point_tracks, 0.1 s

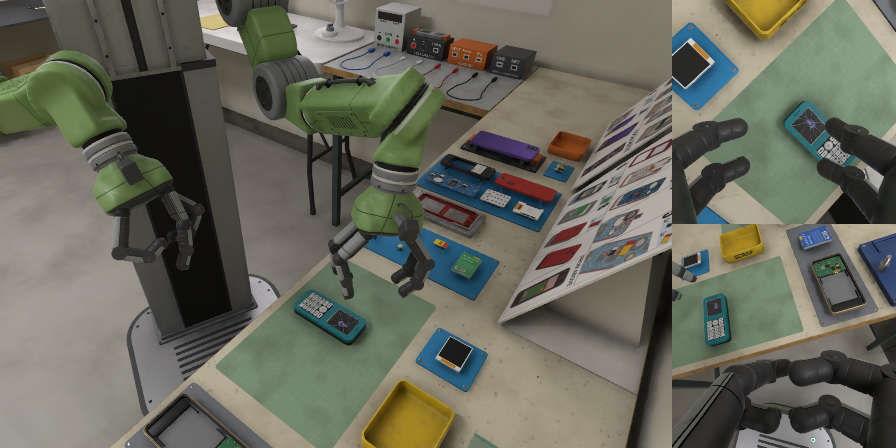R -210 49 593, 48 86 18, -75 50 -42, 0, tips 0 0 147, 18 11 108, -18 11 108, -18 -11 108. L 56 89 631, -12 92 37, -98 -5 -20, 63, tips 18 42 144, 18 -37 137, -18 -37 137, -18 37 137. Base. Camera 543, 1 -78 -63
0: (129.6, 181.5, 0.572)
1: (186.0, 255.5, 0.597)
2: (172.7, 263.5, 0.589)
3: (0.000, 0.000, 0.147)
4: (0.018, 0.011, 0.108)
5: (-0.018, 0.011, 0.108)
6: (-0.018, -0.011, 0.108)
10: (387.9, 207.0, 0.586)
11: (345.8, 284.1, 0.623)
12: (401.2, 285.5, 0.639)
13: (0.018, 0.042, 0.144)
14: (0.018, -0.037, 0.137)
15: (-0.018, -0.037, 0.137)
16: (-0.018, 0.037, 0.137)
base: (0.000, 0.000, 0.000)

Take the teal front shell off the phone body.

0: (152.8, 190.7, 0.582)
1: (210.9, 260.1, 0.612)
2: (198.6, 268.6, 0.603)
3: (0.000, -0.001, 0.147)
4: (0.018, 0.011, 0.109)
5: (-0.018, 0.012, 0.108)
6: (-0.018, -0.012, 0.108)
10: (378.9, 215.5, 0.582)
11: (343.5, 293.5, 0.622)
12: (390.4, 287.9, 0.646)
13: (0.018, 0.036, 0.143)
14: (0.018, -0.030, 0.135)
15: (-0.018, -0.030, 0.135)
16: (-0.018, 0.030, 0.135)
